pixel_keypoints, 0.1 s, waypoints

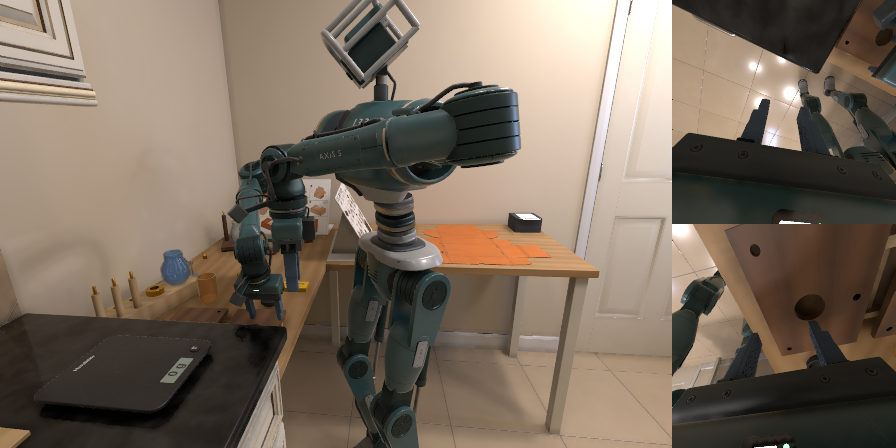R -181 235 890, 7 84 53, -99 0 12, 62. L -77 100 622, 4 96 27, -5 -27 96, 37. Base. Camera 536, -3 -96 -28

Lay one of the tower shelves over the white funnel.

R422585501446638501416636501 L452485499458571499456591499 B500500500
